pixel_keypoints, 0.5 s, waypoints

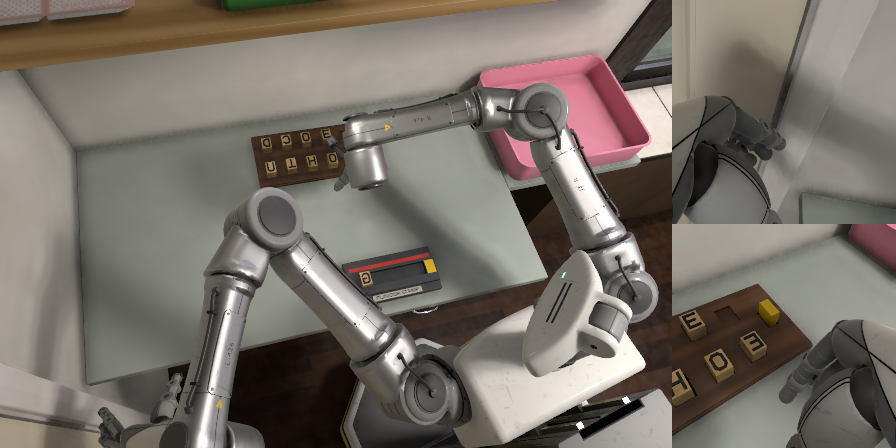R 25 -104 1197, -47 33 82, 66 -48 58, 27, tips 14 21 134, 17 81 136, 7 47 80, -11 43 71. L -323 288 837, -39 -32 86, 85 -48 21, 104, tips 9 10 133, 25 -112 135, 6 -113 135, -11 -113 131. Base. Camera 1137, 7 -43 -90

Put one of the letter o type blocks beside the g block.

R533369544502415535505397530t500500500i500500500m499500500r500500500 L311831500340726500271787500t500500500 B500500500
